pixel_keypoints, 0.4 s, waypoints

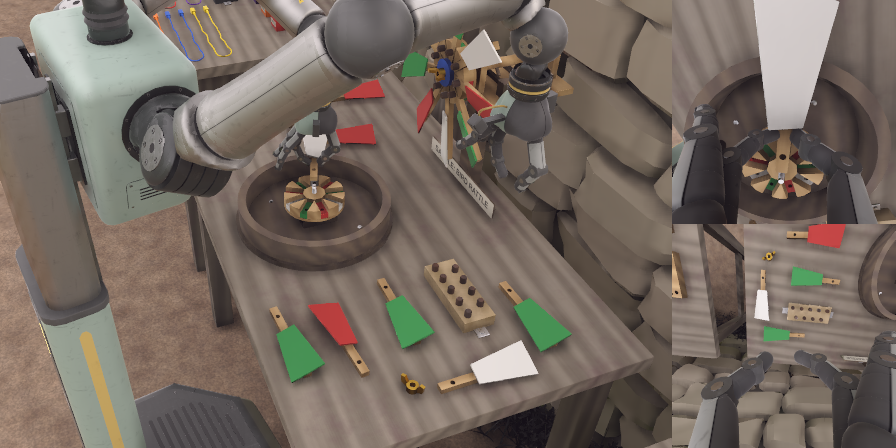R 276 -77 1166, -1 77 63, -51 -55 66, 24, tips 0 -22 145, 23 100 131, 0 19 146, -23 100 131. L -50 -144 1666, -7 74 67, 100 4 5, 9, tips 0 15 143, 23 -84 143, 0 -11 145, -23 -77 145. Base. Camera 1049, 1 -77 -63

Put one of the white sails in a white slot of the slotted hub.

R686326500684437499663414501t500500500i500503497m500500500r500503497 L480345508481412508473411508t500475486i500495497m500537475r500500500 B500500500
